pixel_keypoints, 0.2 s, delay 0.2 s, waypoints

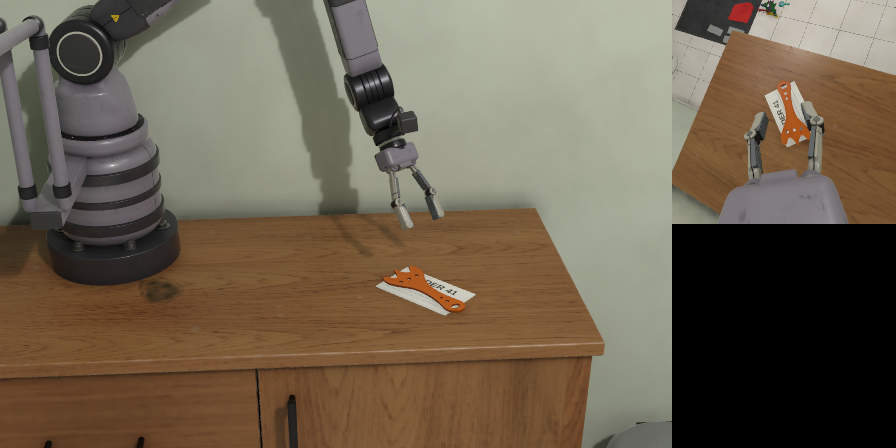R 120 -14 1409, 36 93 -9, -80 26 -53, 44. Camera 741, -2 -89 -45

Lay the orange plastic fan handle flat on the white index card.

done
